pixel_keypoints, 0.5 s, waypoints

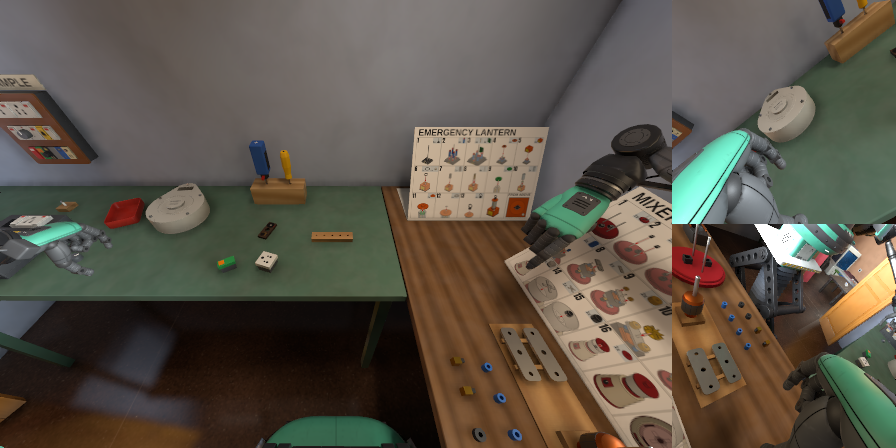R 421 64 455, 2 73 68, -86 36 -36, 43, tips 15 7 125, 15 87 125, 7 44 74, -10 40 66, -22 39 59. L -555 76 520, 1 62 78, 0 78 -62, 36, tips 15 -12 125, 15 -82 125, 7 -44 74, -10 -40 66, -22 -39 59. Base. Head 0 38. Camera 536, 0 -72 -70

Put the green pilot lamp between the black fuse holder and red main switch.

R747476502711536499696553504t500500500i500500500m500500500r500501499l500500500 L209500503253566498271530507t500500500i500500500m500500500r500500499l500500500 B497491500
